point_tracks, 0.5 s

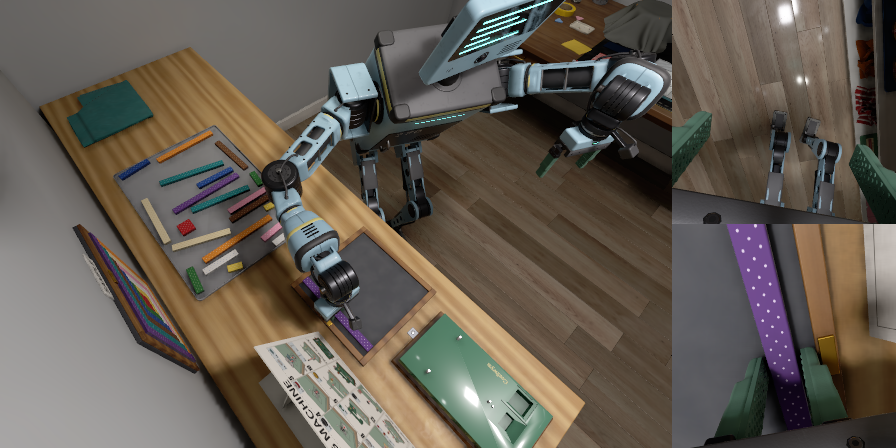R 0 236 943, -3 53 84, -74 56 -38, 28. L 573 -144 881, -3 53 85, -96 22 -17, 110. Base. Camera 948, 3 -53 -85
0: (336.3, 294.1, 0.841)
1: (341.4, 304.4, 0.952)
2: (328.5, 315.9, 0.934)
10: (591.6, 130.2, 0.780)
11: (538.8, 171.2, 0.870)
12: (582.2, 161.2, 0.892)
base: (0.000, 0.000, 0.000)

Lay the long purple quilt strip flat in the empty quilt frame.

0: (339.2, 290.8, 0.842)
1: (337.4, 307.6, 0.945)
2: (324.7, 318.0, 0.919)
10: (591.5, 130.1, 0.780)
11: (538.8, 171.1, 0.870)
12: (582.2, 161.1, 0.892)
